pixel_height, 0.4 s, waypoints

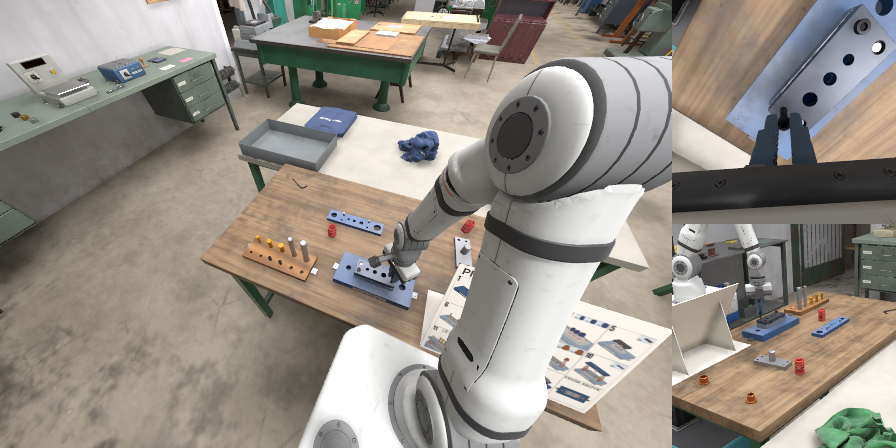R 183 660 309, 1 100 0, -39 0 92, 11. Base. Camera 766, 0 79 62, 100 0 0

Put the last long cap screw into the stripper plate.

R392277096500500500489 B500500500
